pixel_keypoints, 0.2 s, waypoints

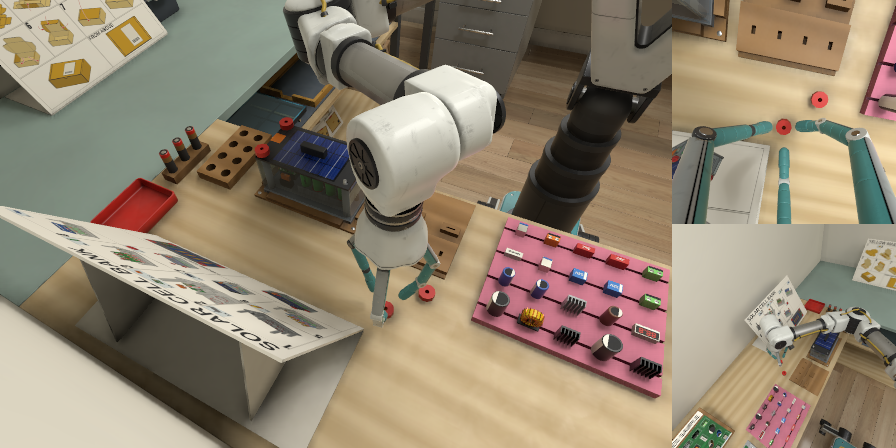R 74 107 591, 7 60 80, 68 56 -48, 36, tips 0 -25 199, 21 12 200, -21 12 199. Base. Camera 1409, -7 -60 -79

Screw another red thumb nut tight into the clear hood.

R553543502534590503566630499t500500500i500500500m500500500 B500500500
